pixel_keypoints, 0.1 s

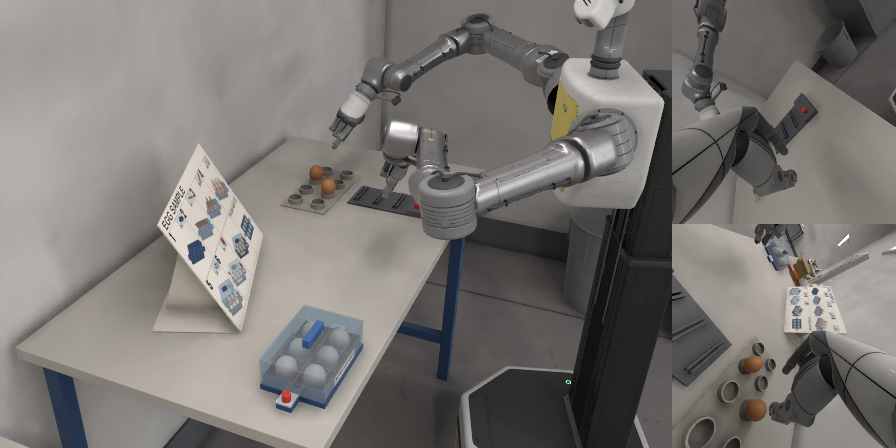R 12 -243 2065, -43 71 56, -39 41 -83, 30, tips 13 19 134, 16 83 135, 7 47 80, -11 43 71. L 133 -84 1785, -31 76 57, -35 47 -81, 14, tips 15 -30 134, 17 -72 135, 7 -47 80, -11 -43 71. Base. Camera 936, 1 -88 -48

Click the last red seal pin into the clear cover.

R521327500507371502499380498t500500500i500500500m500500500r500500500 L577383522557442525563433523t500500500i500500500m500500500r500500500 B500500500
